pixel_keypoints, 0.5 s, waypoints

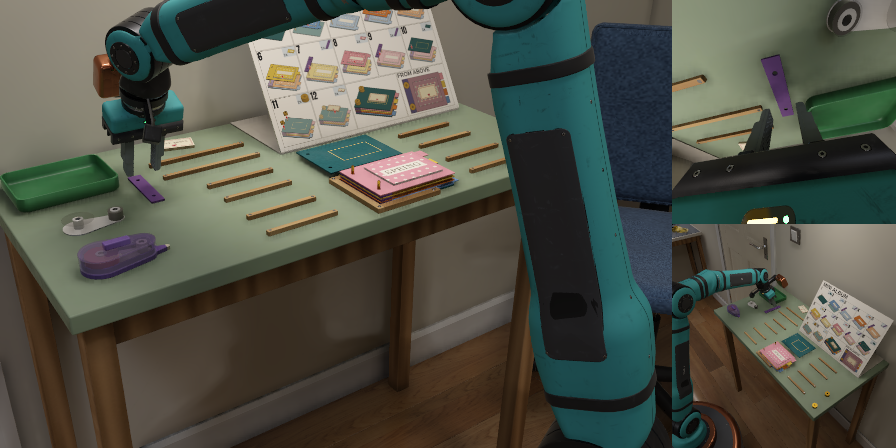R -307 -95 1259, -19 69 70, -84 25 -47, 34. Camera 1340, 0 -89 -46

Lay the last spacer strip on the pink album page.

R310348512325429511292440511
